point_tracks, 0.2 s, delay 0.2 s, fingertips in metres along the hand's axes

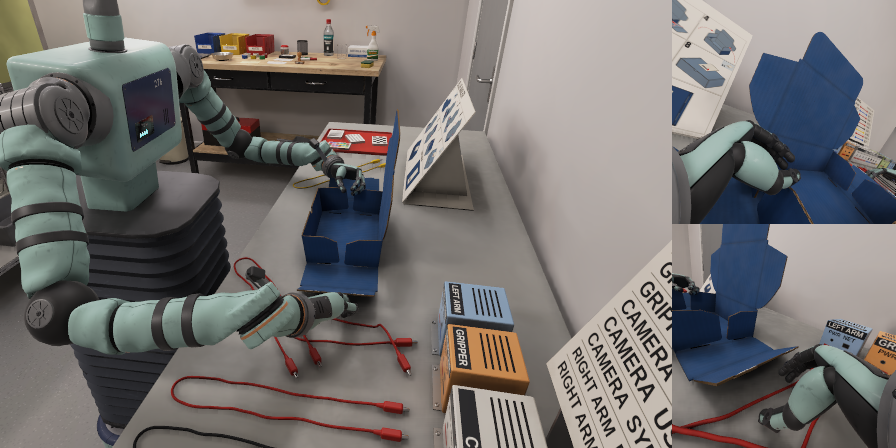R -17 160 741, -3 41 91, 96 -24 14, 48, tips 12 9 104, 18 69 106, 3 70 105. L 32 -88 1056, -10 69 -71, -99 3 17, 10, tips 13 -29 104, 18 -51 105, 3 -51 106. Base. Camera 532, 1 -86 -50
0: (325.7, 296.0, 0.631)
1: (306.9, 317.7, 0.736)
2: (343.5, 307.4, 0.746)
3 thumb: (0.012, 0.009, 0.104)
4 index: (0.018, 0.069, 0.106)
5 middle: (0.003, 0.070, 0.105)
10: (351.1, 160.8, 1.142)
11: (341.7, 188.6, 1.059)
12: (353.3, 188.2, 1.054)
13 thumb: (0.013, -0.029, 0.104)
14 index: (0.018, -0.051, 0.105)
15 middle: (0.003, -0.051, 0.106)
base: (0.000, 0.000, 0.000)

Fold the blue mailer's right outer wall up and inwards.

0: (319.0, 274.4, 0.679)
1: (315.2, 298.8, 0.788)
2: (347.6, 283.6, 0.789)
4 index: (0.018, 0.070, 0.106)
10: (351.1, 165.6, 1.149)
11: (339.6, 193.5, 1.066)
12: (355.4, 193.0, 1.060)
13 thumb: (0.005, -0.021, 0.104)
14 index: (0.018, -0.050, 0.105)
15 middle: (0.001, -0.058, 0.107)
